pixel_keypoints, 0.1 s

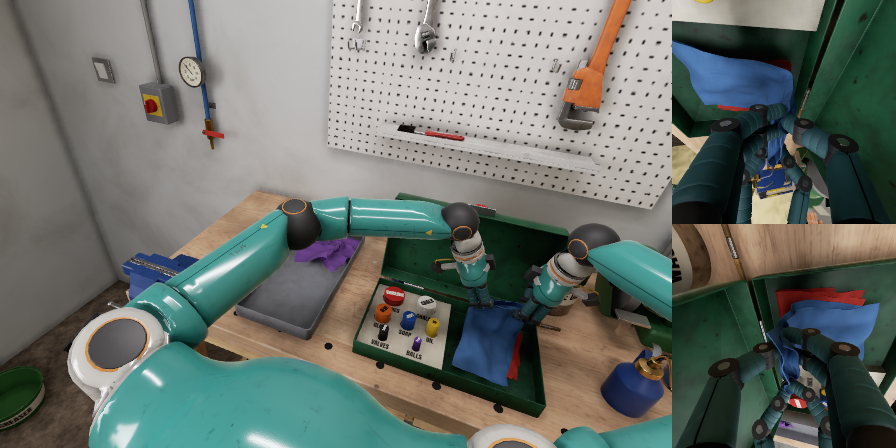R 399 184 757, -10 64 77, -44 66 -61, 0, tips 0 -6 143, 12 7 145, -12 8 145. L 327 164 779, 43 72 55, 29 -68 67, 0, tips 0 6 143, 12 -6 145, -12 -6 145. Base. Camera 665, 5 -83 -55

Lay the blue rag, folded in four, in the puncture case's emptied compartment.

R715590490683625493682637493t500515492i500487494m500488495 L632562492644607497644622492t500484491i500513494m500512494 B500500500
